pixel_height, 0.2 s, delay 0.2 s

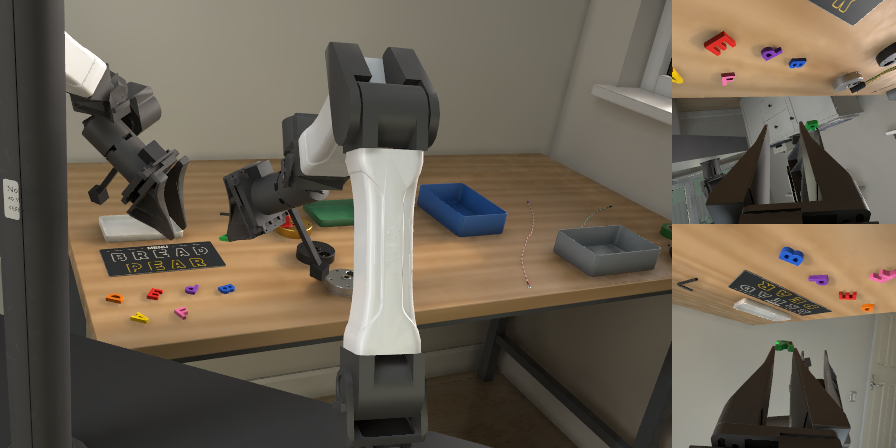R -91 487 1036, -68 52 51, -54 11 -83, 17. L -191 492 1043, 77 61 -19, 39 -22 90, 30. Camera 601, 5 40 92, 99 -13 0

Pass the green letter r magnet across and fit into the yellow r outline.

R220228102486526496499 L125211122496500500500
